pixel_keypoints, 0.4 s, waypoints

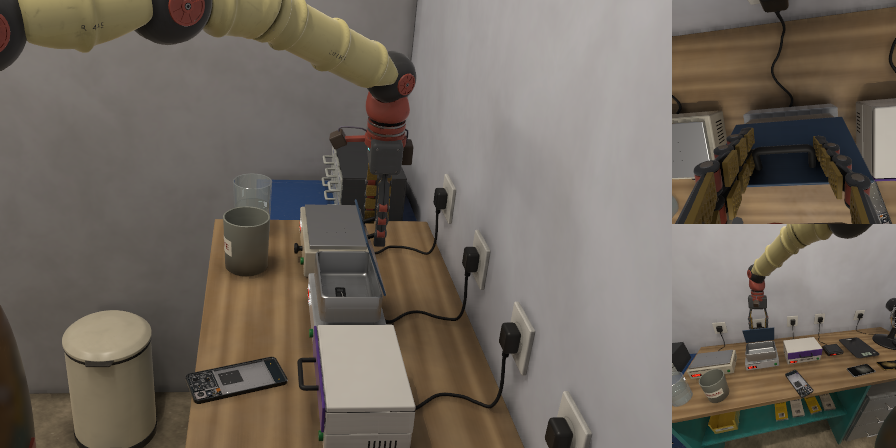R 76 1 1350, -4 85 52, 3 52 -85, 66. Camera 811, 6 -89 -45

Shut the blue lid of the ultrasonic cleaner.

R518419503518493500521527503
